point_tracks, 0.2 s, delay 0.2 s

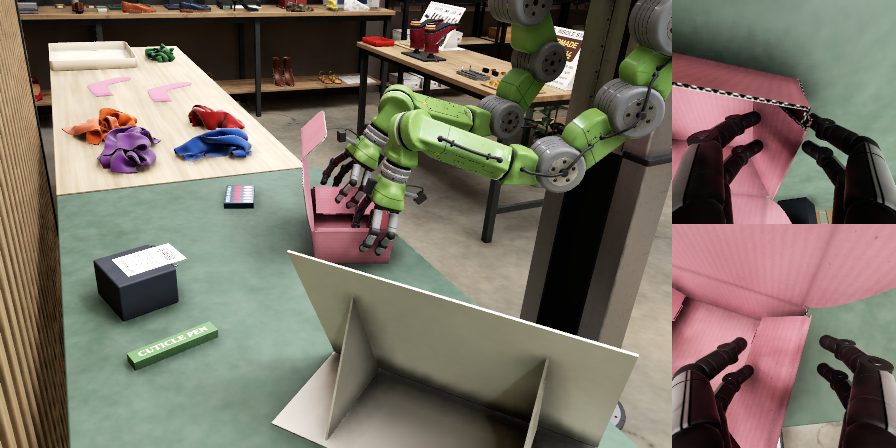R 4 -79 1467, -56 80 24, -36 -49 79, 80, tips 18 -49 147, 18 48 147, -18 48 147, -18 -46 147. L 67 36 1281, -33 88 34, 24 43 -87, 48, tips 18 30 146, 18 -34 147, -18 -33 146, -18 30 146. Base. Camera 637, 4 -90 -43
0: (364.4, 150.2, 1.439)
1: (344.3, 200.0, 1.427)
2: (329.3, 181.7, 1.507)
3: (0.018, -0.049, 0.147)
4: (0.018, 0.048, 0.147)
5: (-0.018, 0.048, 0.147)
6: (-0.018, -0.046, 0.147)
10: (386.7, 189.4, 1.240)
11: (371.0, 247.2, 1.251)
12: (361.9, 232.7, 1.311)
13: (0.018, 0.030, 0.146)
14: (0.018, -0.034, 0.147)
15: (-0.018, -0.033, 0.146)
16: (-0.018, 0.030, 0.146)
base: (0.000, 0.000, 0.000)

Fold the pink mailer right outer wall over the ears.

0: (363.7, 150.3, 1.432)
1: (345.9, 201.6, 1.429)
2: (325.7, 180.0, 1.496)
6: (-0.018, -0.043, 0.147)
10: (390.2, 186.4, 1.242)
11: (369.7, 245.2, 1.234)
12: (363.6, 227.9, 1.323)
13: (0.019, 0.043, 0.147)
14: (0.018, -0.049, 0.146)
15: (-0.018, -0.043, 0.146)
16: (-0.018, 0.043, 0.146)
